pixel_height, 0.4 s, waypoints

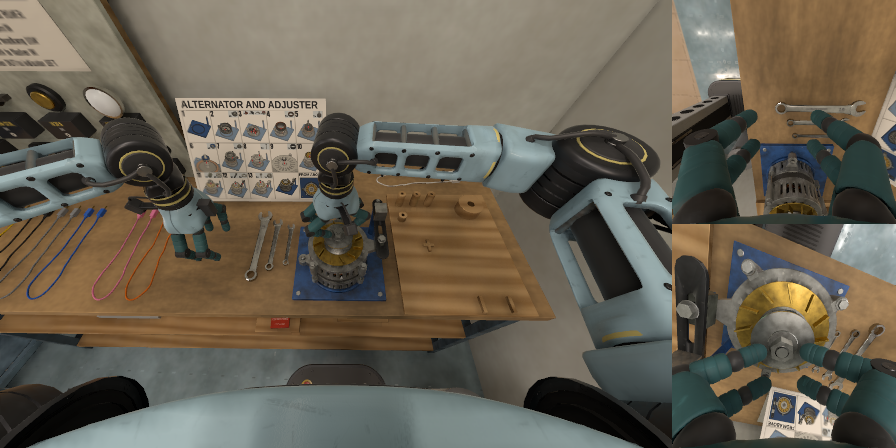R -1 429 291, -1 100 2, -95 -1 -31, 27, tips 19 -22 109, 19 21 109, -19 20 109, -19 -20 109. L -258 415 253, 0 100 1, 1 -1 100, 55, tips 19 35 132, 19 -36 131, -19 -35 131, -19 35 131. Base. Head 0 54. Camera 578, 0 81 58, 100 0 0

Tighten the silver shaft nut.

R332228150500464500499t500501500i500500500m500500500r500500500 L211239163500500500499t500501500i500500500m500500500r500500500 B500500500 E500500
